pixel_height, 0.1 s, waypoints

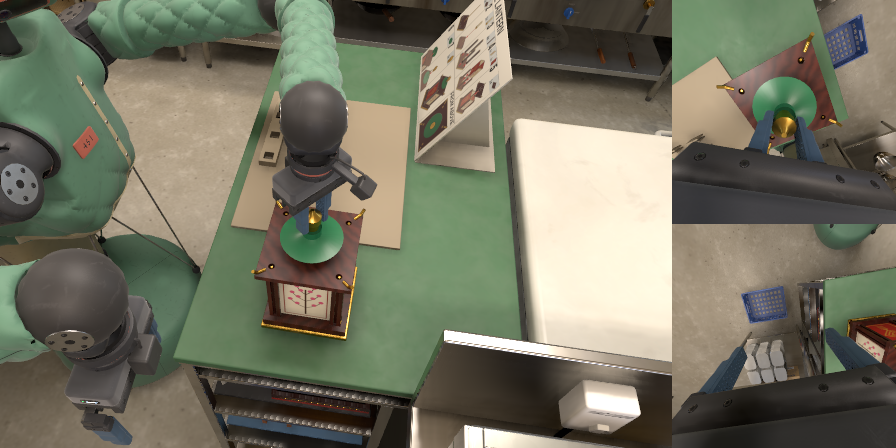R -210 620 224, 0 100 0, 7 0 100, 110. L -9 647 501, 0 100 0, -74 0 -67, 30. Base. Camera 896, 3 80 61, 100 -4 0

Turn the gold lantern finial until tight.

R136383276500500500500 L311219247500505500470 B500500500
